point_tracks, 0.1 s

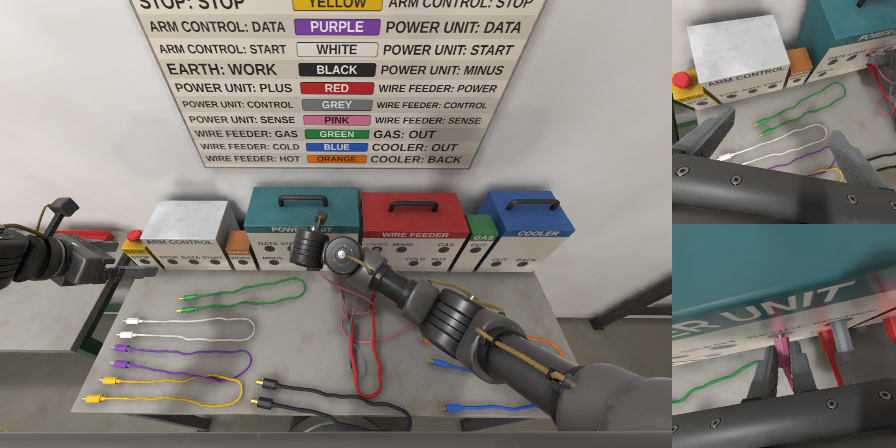R -54 85 811, 0 16 99, 100 1 0, 15. L -416 70 590, 28 12 95, 88 37 -30, 110. Base. Head 0 51. Camera 820, 0 -63 -78
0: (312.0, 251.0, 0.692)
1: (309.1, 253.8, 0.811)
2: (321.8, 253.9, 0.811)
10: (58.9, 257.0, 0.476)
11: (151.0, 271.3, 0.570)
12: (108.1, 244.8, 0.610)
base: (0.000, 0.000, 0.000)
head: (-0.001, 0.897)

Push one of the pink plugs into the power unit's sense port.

0: (312.3, 247.1, 0.700)
1: (311.9, 250.2, 0.818)
2: (319.2, 250.3, 0.818)
10: (59.4, 256.5, 0.477)
11: (151.2, 270.9, 0.572)
12: (108.4, 244.5, 0.611)
